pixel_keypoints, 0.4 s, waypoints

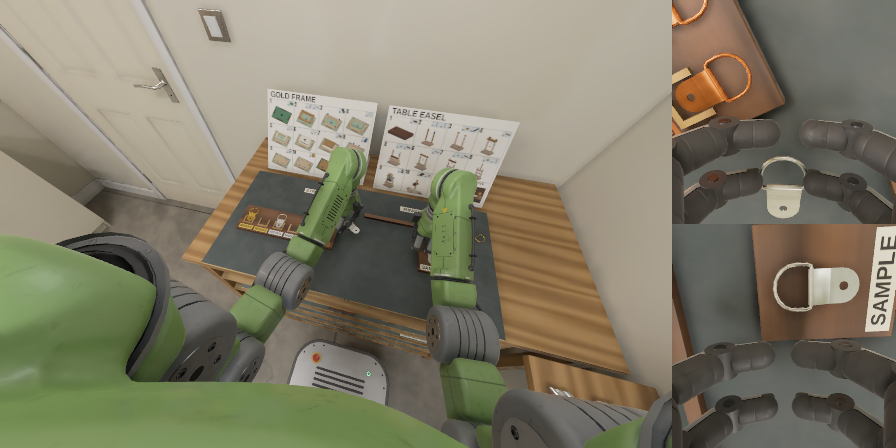R 266 56 718, 0 56 83, -27 80 -54, 8, tips 18 -12 131, 18 12 131, -18 12 131, -18 -12 130. L 28 -6 762, 0 56 83, 65 -63 42, 10, tips 18 16 128, 18 -10 127, -18 -21 131, -18 20 131. Base. Camera 1502, 0 -56 -83

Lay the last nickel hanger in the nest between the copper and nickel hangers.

R595493501582517504581532498t500500500i500500500m500500500r500500500 L479447533484481522478483536t500500500i500500500m500510496r500490496 B499499500
